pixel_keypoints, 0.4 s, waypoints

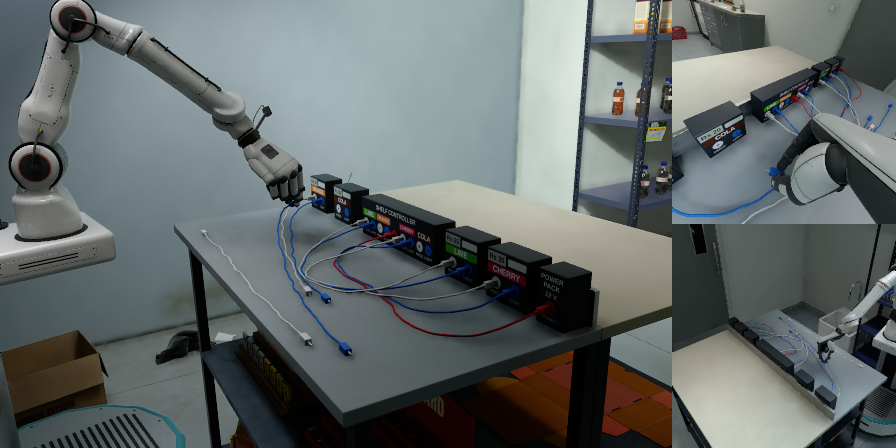R -123 -68 1649, 16 76 62, 76 30 -57, 0, tips 22 52 177, 23 81 178, 10 64 89, -14 61 80, -31 59 72. Base. Camera 492, -4 -96 -28

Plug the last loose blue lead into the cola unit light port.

R458411523470464516475466513t502512496i502488496m500500500r500500500l501500501 B500500500
